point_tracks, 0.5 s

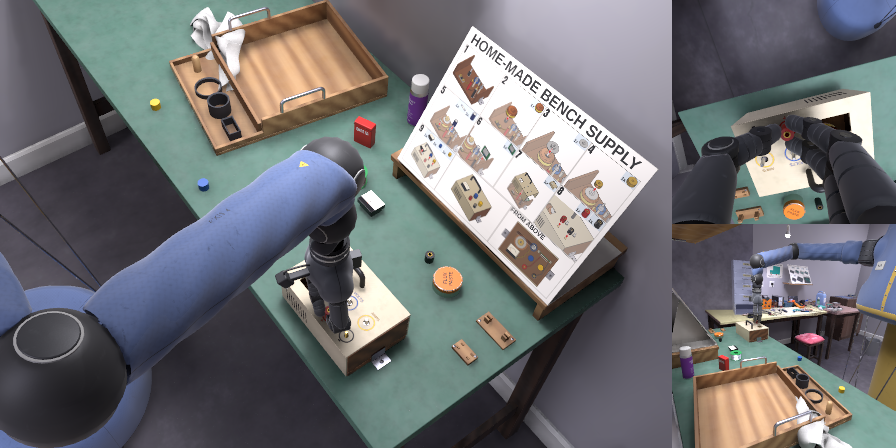R -9 146 1206, 0 60 80, -31 -76 57, 3, tips 0 -14 177, 15 11 178, -15 13 178. Base. Camera 1159, 0 -59 -80
0: (329.0, 271.1, 1.110)
1: (331.6, 315.7, 1.199)
2: (327.4, 304.1, 1.213)
3: (0.000, -0.014, 0.177)
4: (0.015, 0.011, 0.178)
5: (-0.015, 0.013, 0.178)
base: (0.000, 0.000, 0.000)

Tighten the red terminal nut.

0: (328.2, 270.4, 1.110)
1: (324.6, 313.2, 1.202)
2: (332.0, 305.1, 1.211)
3: (0.000, -0.006, 0.173)
4: (0.015, 0.005, 0.175)
5: (-0.015, 0.005, 0.175)
